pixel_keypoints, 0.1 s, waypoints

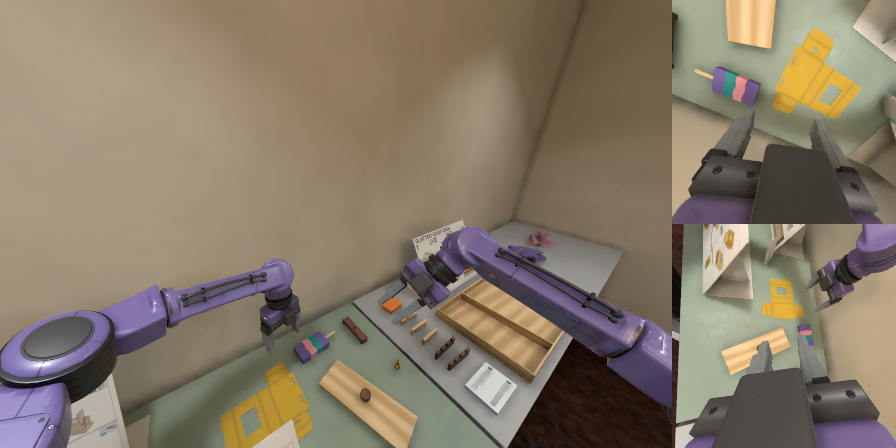R 123 191 503, -69 68 24, -53 -70 47, 38. L -148 318 631, -1 93 37, -62 29 -73, 80. Base. Camera 1586, 0 -92 -39

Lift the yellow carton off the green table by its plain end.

R595588529560650536544617513 L437646559425706572456676545 B500500499
